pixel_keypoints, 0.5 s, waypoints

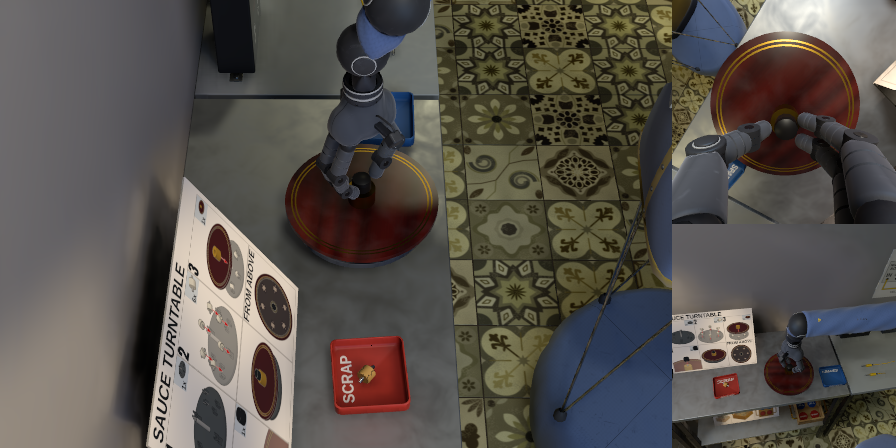R 41 -78 1785, 1 64 77, -83 44 -36, 32, tips 0 -28 176, 15 27 178, -15 26 178. Base. Camera 1422, -1 -64 -77

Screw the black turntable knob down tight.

R524346500530408504518444495t500499500i500501500m500502500
